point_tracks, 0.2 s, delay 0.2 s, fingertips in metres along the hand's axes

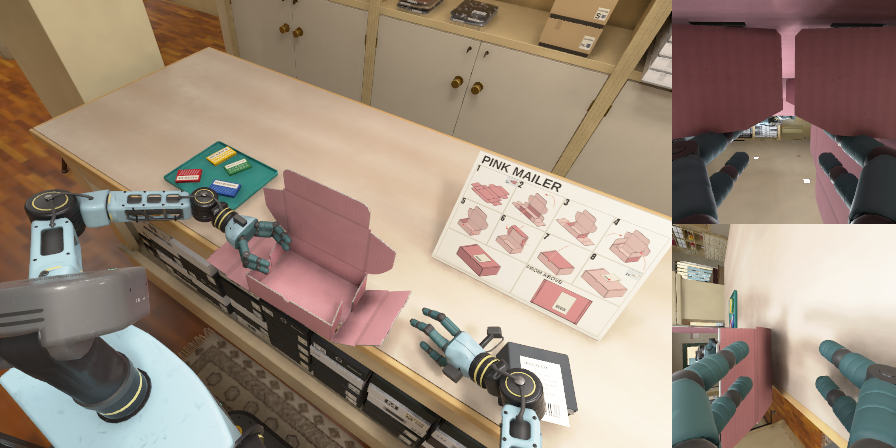R 196 229 791, -53 -27 80, 37 78 50, 60, tips 18 -38 131, 19 38 131, -19 38 131, -19 -38 131. L -146 73 878, 82 55 -16, 53 -63 56, 65, tips 18 41 131, 19 -40 131, -19 -41 131, -19 41 131. Base. Camera 1701, 2 -66 -75
0: (471.6, 360.5, 0.694)
1: (420.8, 316.9, 0.771)
2: (430.0, 340.2, 0.811)
3 thumb: (0.018, -0.038, 0.131)
4 index: (0.019, 0.038, 0.131)
5 middle: (-0.019, 0.038, 0.131)
6 ring: (-0.019, -0.038, 0.131)
10: (235.2, 225.9, 0.897)
11: (284.7, 241.6, 0.902)
12: (262.8, 265.6, 0.854)
13 thumb: (0.018, 0.041, 0.131)
14 index: (0.019, -0.040, 0.131)
15 middle: (-0.019, -0.041, 0.131)
16 ring: (-0.019, 0.041, 0.131)
base: (0.000, 0.000, 0.000)

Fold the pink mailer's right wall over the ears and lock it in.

0: (458.1, 350.6, 0.708)
1: (408.8, 308.6, 0.780)
2: (417.4, 331.6, 0.823)
5 middle: (-0.019, 0.039, 0.132)
10: (235.8, 227.8, 0.904)
11: (285.3, 242.7, 0.908)
12: (262.9, 267.3, 0.859)
13 thumb: (0.018, 0.042, 0.131)
14 index: (0.019, -0.041, 0.131)
